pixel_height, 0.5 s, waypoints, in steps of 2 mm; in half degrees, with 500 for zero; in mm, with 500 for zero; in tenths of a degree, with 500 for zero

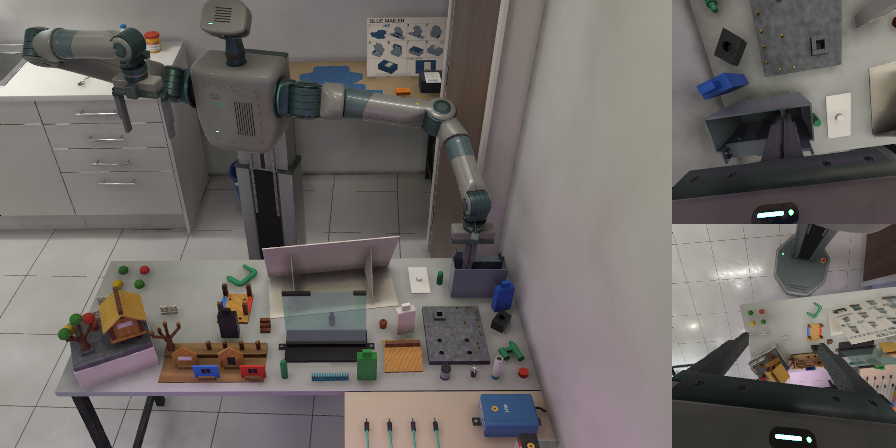R -557 907 1553, 0 100 0, 96 0 -26, 128. L 395 1379 1459, 0 100 0, -100 0 2, 2. Base. Camera 1491, -1 63 77, 100 2 0

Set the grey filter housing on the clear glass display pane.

R149129292500500500500 L449232147500500500498 B500500500
